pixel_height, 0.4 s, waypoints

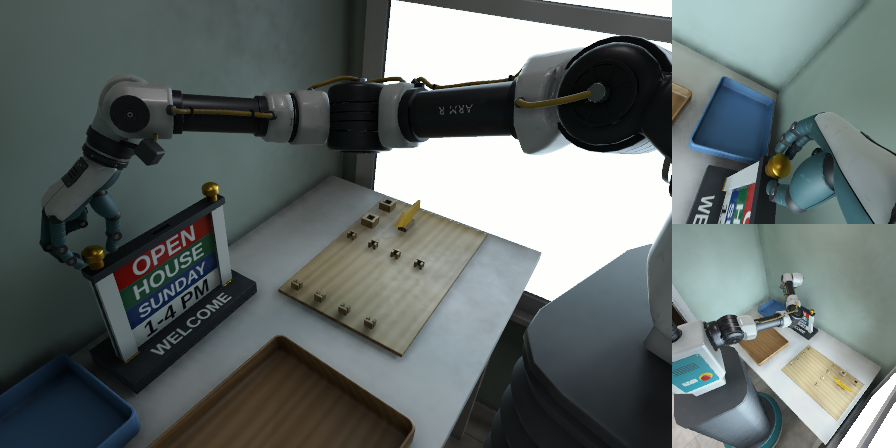R -340 440 532, 1 100 0, -77 1 -64, 34, tips 15 22 124, 24 71 125, 6 71 125, -10 40 65, -22 40 58. Base. Camera 698, 2 58 81, 100 -3 0

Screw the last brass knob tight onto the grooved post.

R090251257500463500499t499500500i500499500m500499500r500500501l501499502 B500500500
